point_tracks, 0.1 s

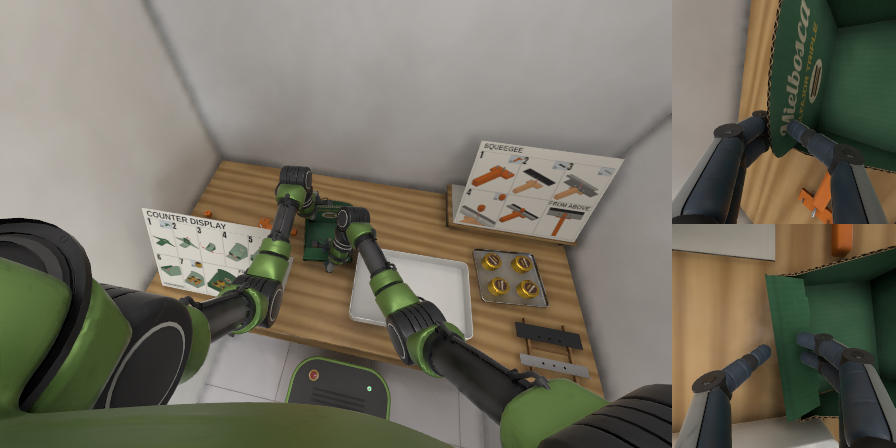R -31 116 952, -33 28 90, 11 -94 33, 30, tips 0 -23 145, 12 22 147, -12 25 146. L -76 -71 987, 16 -7 98, -1 100 7, 0, tips 0 12 144, 12 -5 145, -12 -4 145. Base. Head 12 58. Camera 923, 0 -53 -85
0: (337.5, 249.4, 0.844)
1: (325.2, 263.1, 0.944)
2: (326.9, 249.3, 0.961)
3: (0.000, -0.023, 0.145)
4: (0.012, 0.022, 0.147)
5: (-0.012, 0.025, 0.146)
10: (305.1, 203.4, 0.869)
11: (314.0, 206.3, 0.988)
12: (314.0, 200.7, 0.986)
13: (0.000, 0.012, 0.144)
14: (0.012, -0.005, 0.145)
15: (-0.012, -0.004, 0.145)
base: (0.000, 0.000, 0.000)
head: (0.207, 1.011)

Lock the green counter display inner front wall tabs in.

0: (337.8, 251.0, 0.857)
1: (325.8, 264.7, 0.955)
2: (326.8, 255.4, 0.969)
4: (0.012, 0.023, 0.147)
5: (-0.012, 0.010, 0.145)
10: (305.0, 203.5, 0.870)
11: (313.9, 206.1, 0.989)
12: (314.0, 200.6, 0.987)
13: (0.000, -0.002, 0.138)
14: (0.012, 0.016, 0.131)
15: (-0.012, 0.013, 0.135)
